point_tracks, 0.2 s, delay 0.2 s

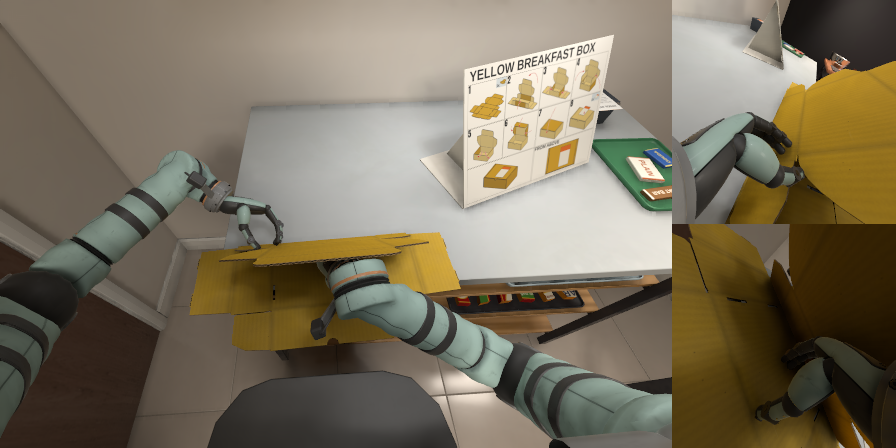R -3 112 567, 13 51 85, -49 -71 50, 65, tips 12 1 105, 18 79 106, 3 78 106. L -136 35 563, 40 90 -15, -79 26 -56, 29, tips 12 -18 105, 18 -60 106, 3 -60 105. Base. Camera 1402, 1 -58 -81
0: (323.9, 254.5, 0.465)
1: (344.5, 297.6, 0.546)
2: (323.4, 263.1, 0.589)
3: (0.012, 0.001, 0.105)
4: (0.018, 0.079, 0.106)
5: (0.003, 0.078, 0.106)
10: (244.3, 187.0, 0.581)
11: (254.1, 244.6, 0.549)
12: (277.3, 237.2, 0.576)
13: (0.012, -0.018, 0.105)
14: (0.018, -0.060, 0.106)
15: (0.003, -0.060, 0.105)
base: (0.000, 0.000, 0.000)

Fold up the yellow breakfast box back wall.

0: (322.8, 254.7, 0.472)
1: (344.7, 298.8, 0.550)
2: (323.3, 263.7, 0.595)
3: (0.013, 0.001, 0.105)
4: (0.020, 0.085, 0.105)
10: (231.1, 183.4, 0.580)
11: (258.3, 235.0, 0.558)
12: (276.5, 224.0, 0.591)
13: (0.013, -0.019, 0.105)
15: (0.003, -0.059, 0.106)
